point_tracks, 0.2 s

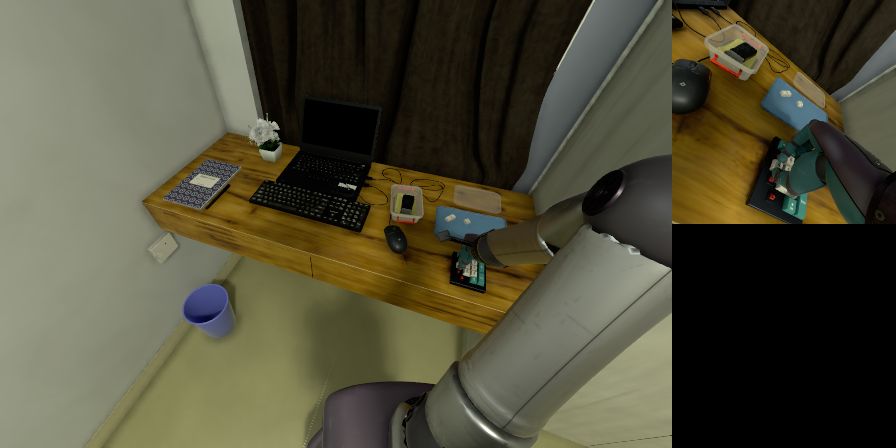R 360 108 789, 0 68 73, 38 -68 63, 3, tips 16 33 124, 16 57 125, 7 44 66, -10 41 59, -22 41 53. Base. Camera 694, 0 -68 -74
0: (476.5, 233.6, 0.701)
1: (460.2, 263.9, 0.782)
2: (460.9, 257.8, 0.796)
3: (0.016, 0.033, 0.124)
4: (0.016, 0.057, 0.125)
5: (0.007, 0.044, 0.066)
6: (-0.010, 0.041, 0.059)
7: (-0.022, 0.041, 0.053)
base: (0.000, 0.000, 0.000)

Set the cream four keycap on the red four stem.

0: (476.4, 233.6, 0.701)
1: (460.2, 264.3, 0.781)
2: (461.0, 257.4, 0.797)
3: (0.016, 0.030, 0.124)
4: (0.016, 0.060, 0.125)
5: (0.007, 0.044, 0.067)
7: (-0.021, 0.041, 0.053)
